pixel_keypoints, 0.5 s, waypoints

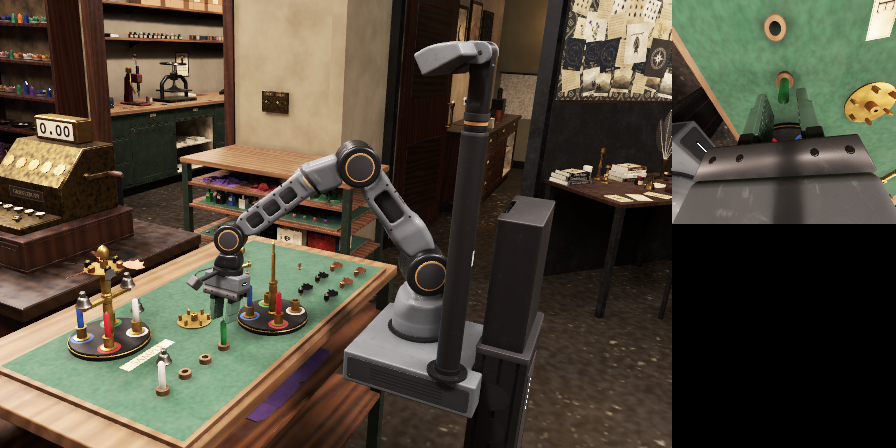R -266 216 1355, -12 98 15, -90 -17 40, 31. Base. Camera 731, 4 -95 -30

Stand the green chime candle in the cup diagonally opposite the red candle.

R391586504392661508381656501
